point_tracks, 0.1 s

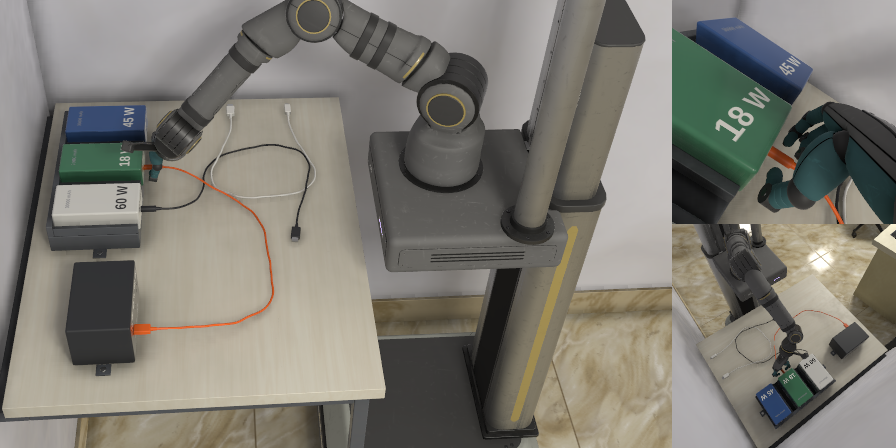R -350 -104 1851, -33 69 65, -7 -70 71, 17, tips 13 18 90, 15 59 92, 6 37 58. Base. Camera 1281, 5 -71 -70
0: (165.2, 120.7, 1.773)
1: (150.7, 174.9, 1.837)
2: (151.8, 161.9, 1.864)
3: (0.013, 0.018, 0.090)
4: (0.015, 0.059, 0.092)
5: (0.006, 0.037, 0.058)
base: (0.000, 0.000, 0.000)

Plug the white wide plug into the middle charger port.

0: (165.4, 120.7, 1.773)
1: (150.8, 175.2, 1.837)
2: (152.0, 161.5, 1.864)
3: (0.014, 0.017, 0.090)
4: (0.015, 0.061, 0.092)
5: (0.006, 0.036, 0.062)
